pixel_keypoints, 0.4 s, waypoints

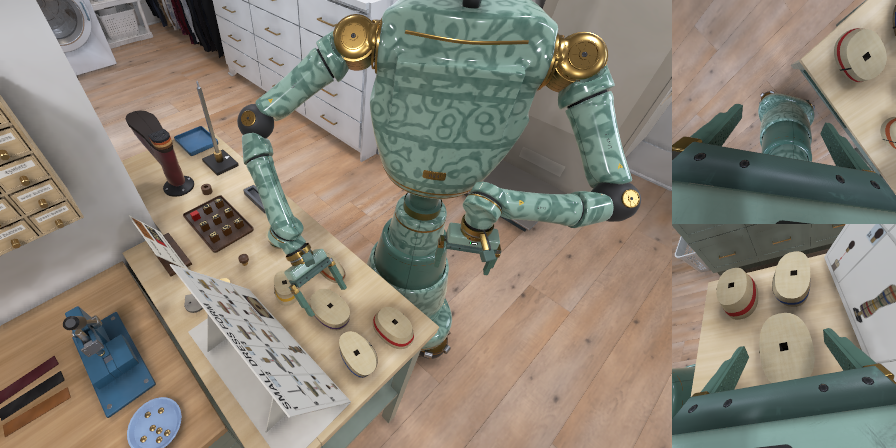R -25 195 981, 49 85 17, -72 51 -47, 105. L 317 104 938, -1 72 69, -98 -15 14, 110. Base. Camera 1722, 0 -68 -74

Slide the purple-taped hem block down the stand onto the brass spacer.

R470570526509605525476647528 L636510500 B500500500
